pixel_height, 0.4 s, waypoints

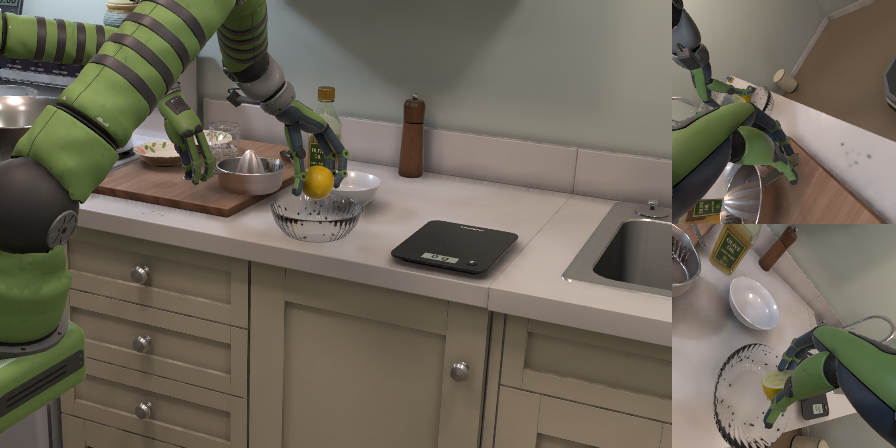R -20 506 1761, 22 94 -26, 76 0 65, 63, tips 15 1 146, 23 76 144, 6 82 145. L -251 536 1902, 20 97 17, -67 0 74, 19, tips 15 -24 147, 23 -57 144, 6 -59 144. Camera 605, 1 31 95, 100 -4 0

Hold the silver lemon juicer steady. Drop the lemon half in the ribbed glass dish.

R313206055500500500485t500506501i500497500m500493498 L192173068500500500485t502488500i498508497m500505498
